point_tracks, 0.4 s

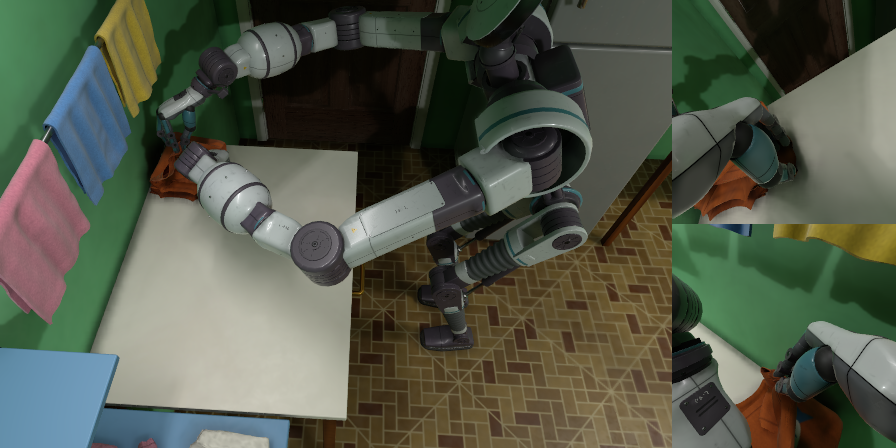R -455 -226 1424, -14 83 54, -93 7 -35, 0, tips 21 45 154, 33 61 155, 6 63 153. L -341 -120 1511, -1 59 81, 3 81 -59, 33, tips 21 -31 153, 30 -84 154, 6 -84 154. Base. Camera 1963, 1 -59 -81
0: (174.9, 103.9, 1.359)
1: (179.8, 144.0, 1.428)
2: (172.5, 144.1, 1.420)
3: (0.021, 0.045, 0.154)
4: (0.033, 0.061, 0.155)
5: (0.006, 0.063, 0.153)
10: (215.8, 156.0, 1.413)
11: (222.0, 190.2, 1.495)
12: (223.9, 177.0, 1.526)
13: (0.021, -0.031, 0.153)
14: (0.030, -0.084, 0.154)
15: (0.006, -0.084, 0.154)
base: (0.000, 0.000, 0.000)

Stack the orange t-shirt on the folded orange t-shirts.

0: (175.0, 103.9, 1.359)
1: (179.9, 144.0, 1.427)
2: (172.6, 144.1, 1.420)
3: (0.025, 0.074, 0.142)
4: (0.028, 0.043, 0.147)
5: (0.007, 0.056, 0.150)
10: (216.1, 157.5, 1.418)
11: (222.4, 191.5, 1.500)
12: (224.2, 178.2, 1.531)
13: (0.022, -0.031, 0.153)
15: (0.006, -0.085, 0.154)
